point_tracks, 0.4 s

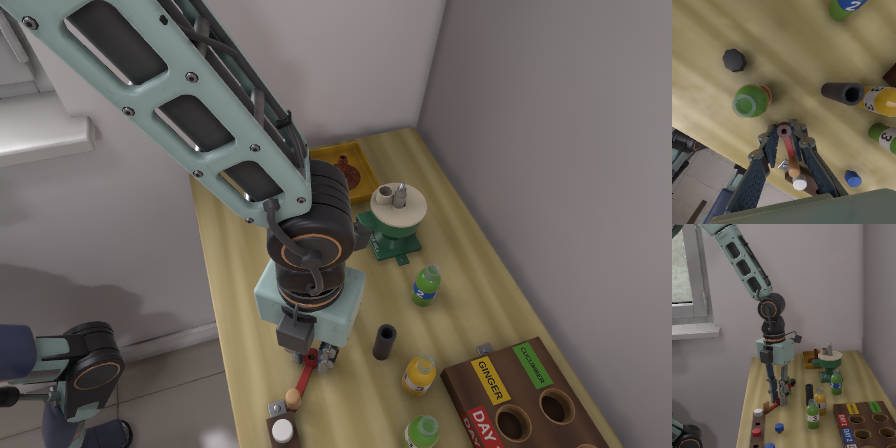R -31 165 564, -4 61 79, 94 29 -18, 22. Camera 571, 4 -61 -79
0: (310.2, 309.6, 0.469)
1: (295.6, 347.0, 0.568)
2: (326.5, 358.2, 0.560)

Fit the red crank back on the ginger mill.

0: (310.1, 299.6, 0.451)
1: (303.1, 342.8, 0.547)
2: (318.7, 348.5, 0.544)
